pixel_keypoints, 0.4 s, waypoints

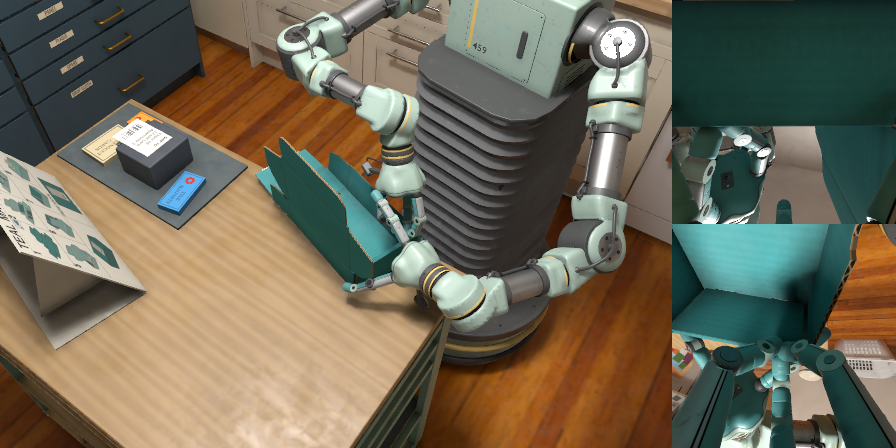R 135 15 1217, 13 90 42, 98 -20 11, 0, tips 0 -10 148, 1 1 144, -10 3 144. L 80 27 1198, -58 -44 69, -62 78 -2, 142, tips 0 109 127, 96 -55 129, -96 -55 129. Base. Camera 1031, -1 -64 -77

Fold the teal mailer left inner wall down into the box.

R561437511559522514572518514t500508496i496492497m517499494 L579564502513568502563469502t500500500i500500500m500500500 B500500500
